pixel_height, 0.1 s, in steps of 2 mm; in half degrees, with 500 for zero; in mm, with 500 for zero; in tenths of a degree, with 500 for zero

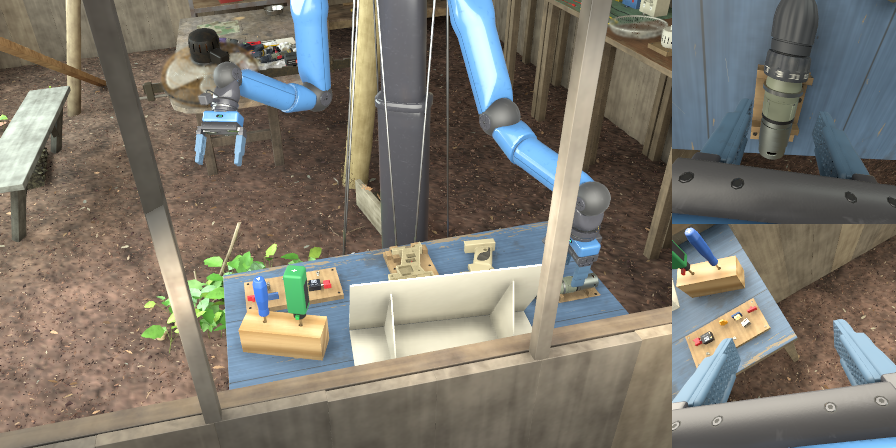R -349 726 1391, -13 72 -68, -98 0 19, 94. L 500 964 1162, -2 99 12, -18 -12 98, 62. Base. Camera 1854, -4 56 83, 100 7 0

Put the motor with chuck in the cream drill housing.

R218159564 L568276436500500500500
